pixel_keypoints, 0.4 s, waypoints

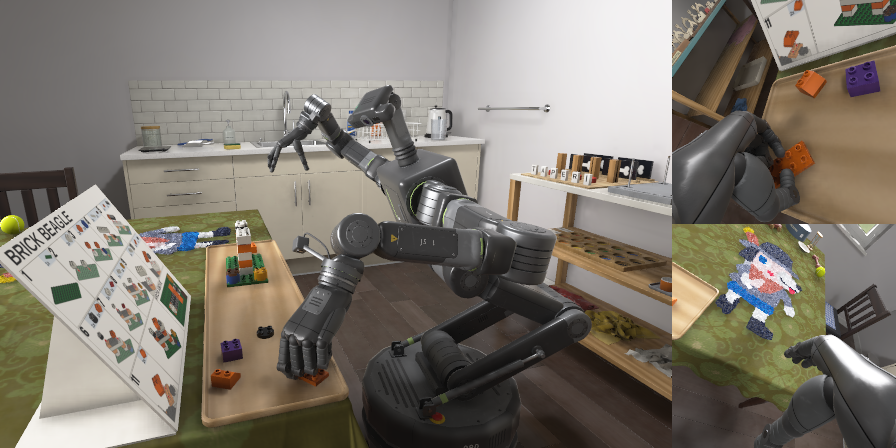R -159 -191 1430, 2 96 27, -99 6 -12, 96, tips 15 -12 123, 21 106 124, 4 106 125, -13 107 122, -28 104 102. L -44 230 647, 2 96 27, 62 -22 75, 7, tips 18 -30 107, 18 -61 108, 6 -44 72, -10 -40 64, -21 -39 58. Base. Camera 403, -2 -96 -27

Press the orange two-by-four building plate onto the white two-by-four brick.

R451362500 L463556496471661491462669501t501490495i502512494m500500495r500500496l501499497 B500500500
